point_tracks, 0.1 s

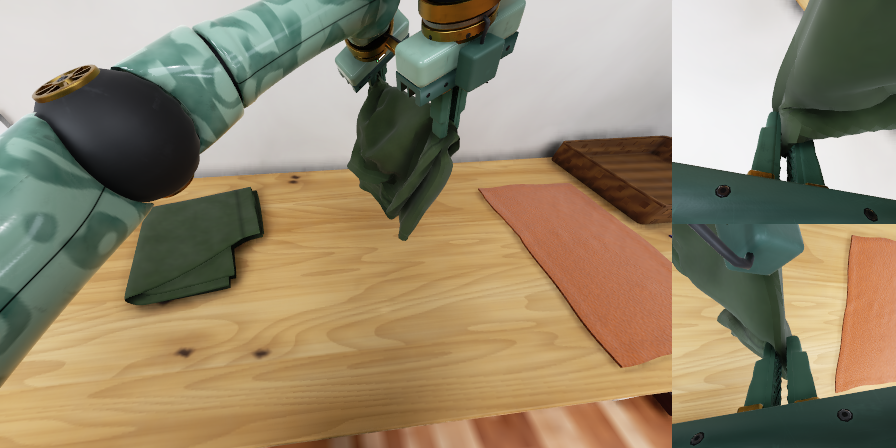R 150 -137 329, 29 44 85, 86 -50 -4, 7. L 81 -283 474, 25 -8 97, -75 62 24, 7. Base. Head -6 46. Camera 1236, 0 -70 -72
0: (456.3, 22.1, 0.227)
1: (436.0, 128.0, 0.330)
2: (453.4, 117.8, 0.329)
10: (369.1, 39.4, 0.359)
11: (370.6, 84.6, 0.478)
12: (381.5, 74.0, 0.471)
base: (0.000, 0.000, 0.000)
head: (-0.099, 0.799)

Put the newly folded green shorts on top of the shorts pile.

0: (456.8, 21.2, 0.226)
1: (437.0, 127.7, 0.328)
2: (452.9, 118.3, 0.327)
10: (368.5, 39.6, 0.359)
11: (370.5, 83.9, 0.477)
12: (380.2, 74.5, 0.472)
base: (0.000, 0.060, 0.000)
